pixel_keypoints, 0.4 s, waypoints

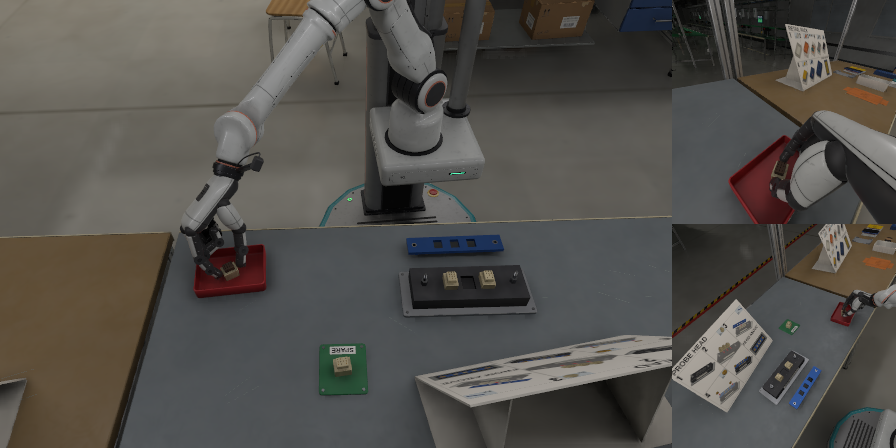R -235 90 1008, 28 88 38, -86 41 -31, 17, tips 22 40 176, 21 93 178, 10 64 89, -15 61 79, -31 59 72. Base. Camera 840, -4 -66 -75

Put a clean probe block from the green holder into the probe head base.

R368476483399543486380558482t500493500i500506500m499500510r500497509l501497508 B500500500
